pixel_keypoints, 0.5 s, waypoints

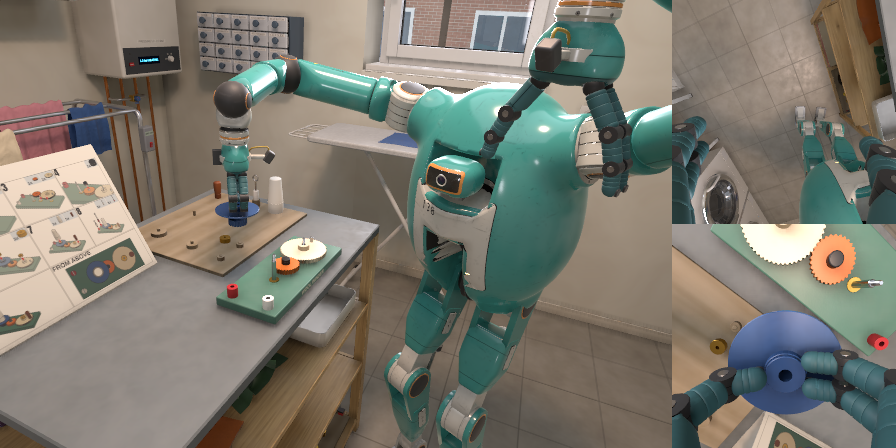R -219 -37 966, -6 90 42, 27 42 -87, 26, tips 0 -22 129, 12 21 130, -12 21 130. L 243 -71 500, -5 90 42, -65 -35 67, 126, tips 0 75 145, 12 -74 147, -12 -74 147. Base. Camera 540, 5 -90 -42

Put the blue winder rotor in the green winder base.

R437428419436506418438516429t500508496i500493497m500492497 L738240500 B500500500
